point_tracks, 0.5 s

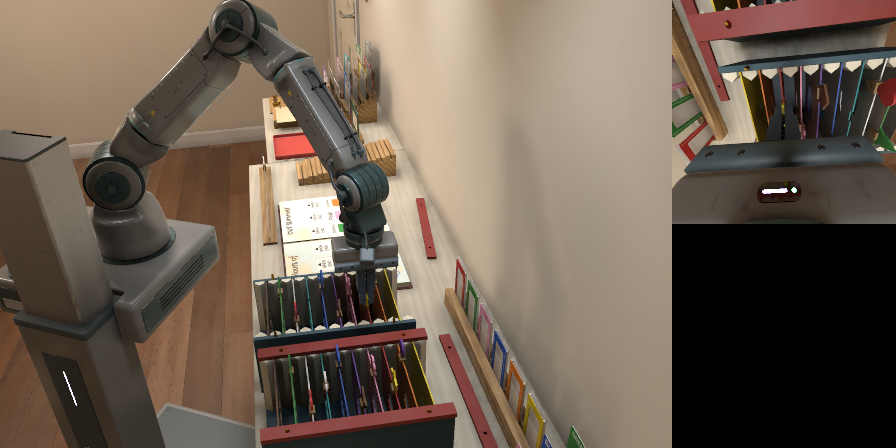R 55 131 1133, 5 85 52, -99 11 -7, 2. Base. Camera 847, -5 -85 -52
0: (363.1, 239.4, 1.071)
1: (371.1, 294.0, 1.134)
2: (359.1, 295.4, 1.133)
base: (0.000, 0.000, 0.000)

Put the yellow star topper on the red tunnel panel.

0: (363.0, 239.5, 1.071)
1: (374.2, 293.7, 1.135)
2: (355.8, 295.8, 1.132)
